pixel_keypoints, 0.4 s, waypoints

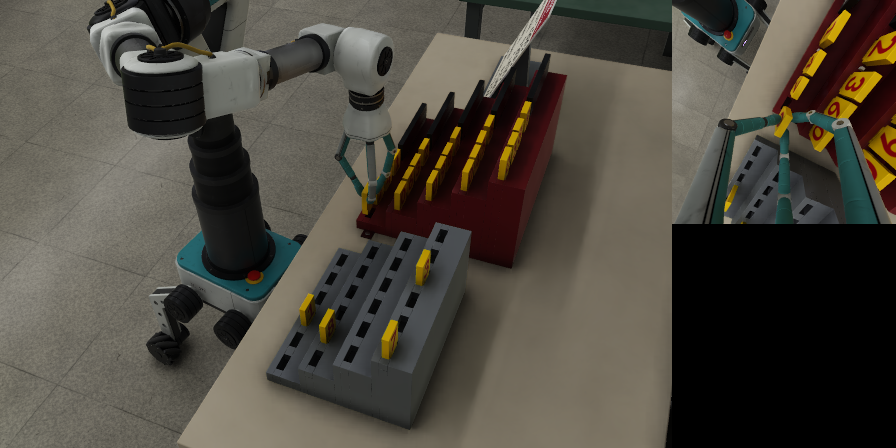R 61 -60 1354, 5 72 69, 92 25 -32, 16, tips 0 -11 201, 14 8 200, -13 8 200. Base. Camera 1772, -5 -72 -70

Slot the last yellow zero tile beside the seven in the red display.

R532376513528449510539452514t500509497i500494499m502492498 B500500500
